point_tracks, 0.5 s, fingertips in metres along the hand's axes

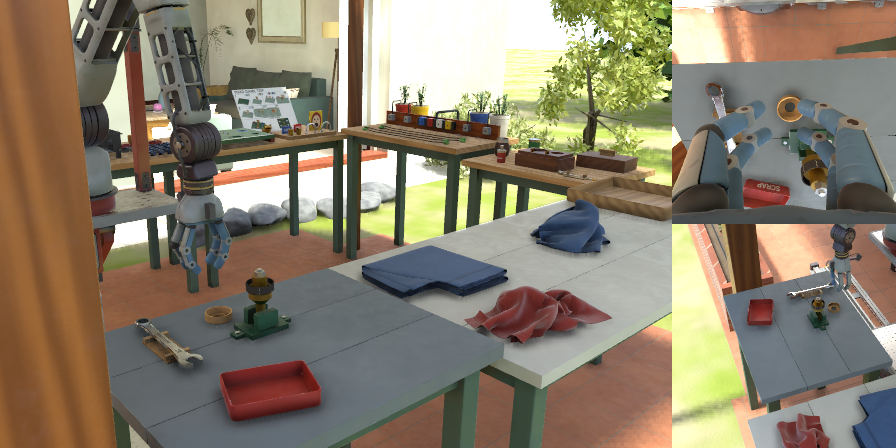R -277 79 1352, 0 96 29, 77 -18 61, 35, tips 18 -28 147, 18 23 147, -18 23 147, -18 -23 147. Camera 590, 0 -96 -29
0: (198.7, 205.3, 1.317)
1: (190.0, 263.8, 1.335)
2: (213.8, 258.0, 1.369)
3 thumb: (0.018, -0.028, 0.147)
4 index: (0.018, 0.023, 0.147)
5 middle: (-0.018, 0.023, 0.147)
6 ring: (-0.018, -0.023, 0.147)

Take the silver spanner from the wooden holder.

0: (161.6, 242.8, 1.244)
1: (154.2, 303.8, 1.263)
2: (177.5, 297.5, 1.293)
3 thumb: (0.018, -0.023, 0.147)
